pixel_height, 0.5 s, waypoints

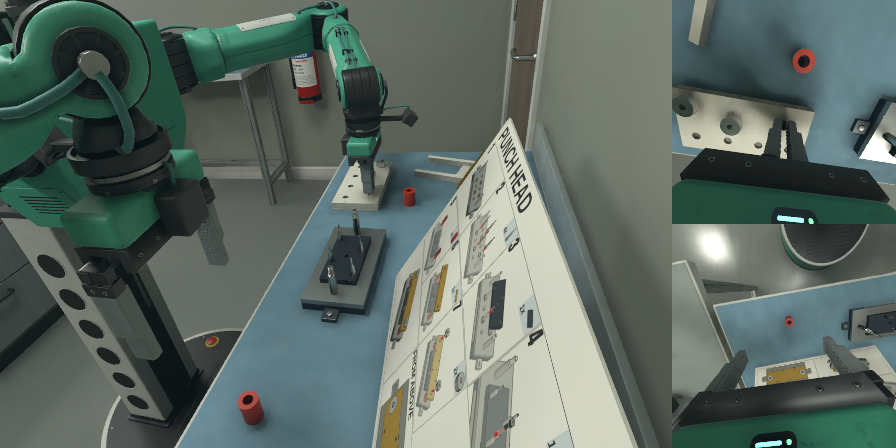R -172 241 286, 0 100 0, 26 0 97, 110. L 17 416 787, 0 100 1, -26 1 -96, 8. Base. Camera 454, -7 54 84, 99 13 0

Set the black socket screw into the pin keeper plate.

R184292213500500500500 L362169097500476500492 B500500500
